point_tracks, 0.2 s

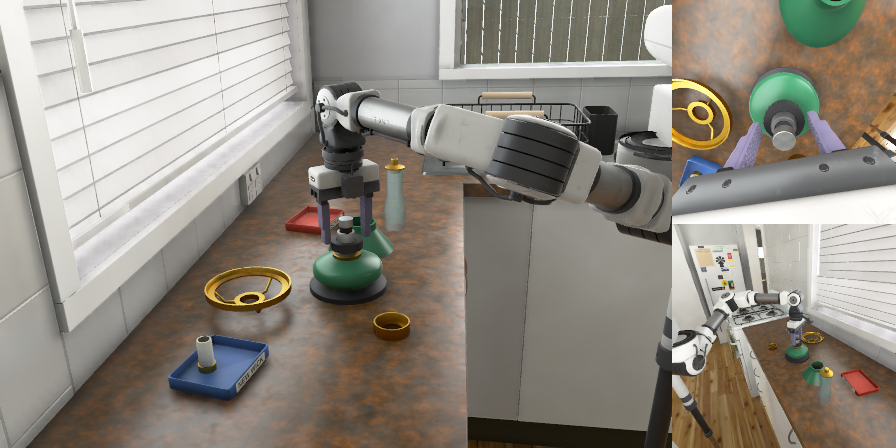R 18 15 1101, 4 93 36, 92 -17 35, 64. Base. Camera 513, -4 -93 -36
0: (342.6, 165.2, 1.058)
1: (322.8, 236.1, 1.087)
2: (366.8, 227.4, 1.116)
base: (0.000, 0.000, 0.000)

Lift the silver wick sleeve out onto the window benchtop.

0: (342.6, 165.2, 1.058)
1: (333.5, 234.0, 1.094)
2: (356.5, 229.5, 1.109)
